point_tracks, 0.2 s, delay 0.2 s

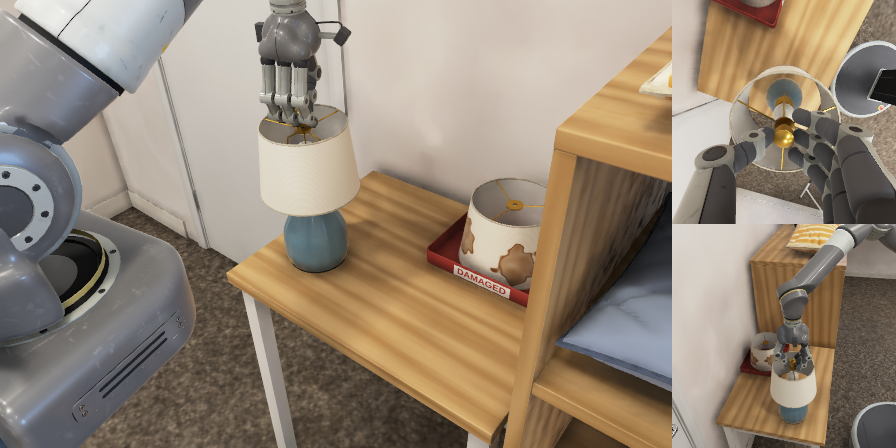R -64 -206 1043, 7 80 59, -38 57 -72, 23, tips 0 -24 176, 30 19 178, 0 22 179, -30 17 177. Camera 786, -7 -80 -59
0: (291.7, 42.7, 0.972)
1: (304.7, 103.5, 1.059)
2: (294.4, 113.8, 1.028)
3: (0.000, -0.024, 0.176)
4: (0.030, 0.019, 0.178)
5: (0.000, 0.022, 0.179)
6: (-0.030, 0.017, 0.177)

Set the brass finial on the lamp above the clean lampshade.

0: (292.5, 43.4, 0.973)
1: (307.5, 107.2, 1.048)
2: (293.4, 111.1, 1.040)
3: (0.000, -0.014, 0.173)
4: (0.030, 0.016, 0.177)
5: (0.000, 0.011, 0.175)
6: (-0.030, 0.015, 0.177)
